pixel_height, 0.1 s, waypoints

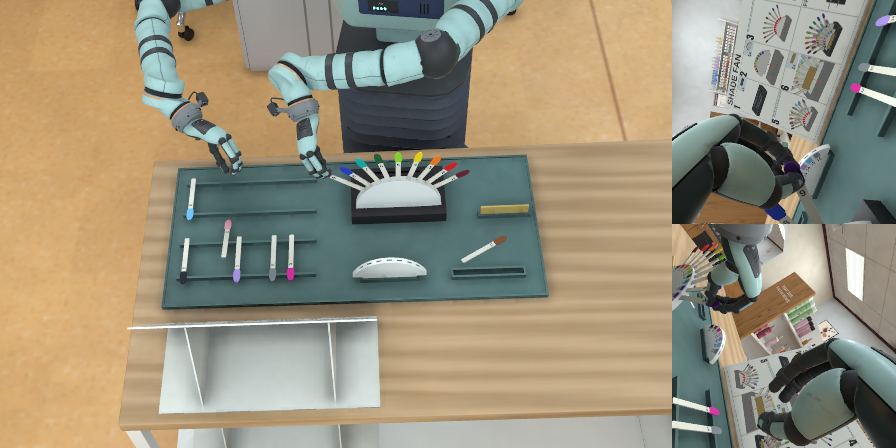R -294 1416 1132, 29 83 -48, 70 -52 -49, 19, tips 13 24 104, 20 55 105, 5 55 105. L -106 1449 1143, 46 85 -25, 10 23 97, 0, tips 14 -37 102, 19 -49 103, 3 -46 102. Base. Camera 1605, -5 82 57, 100 6 0

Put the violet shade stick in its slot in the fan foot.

R229167189t500499500i499500500m500501500 L326171152502501500501t500494498i500503499m500502499 B501500500
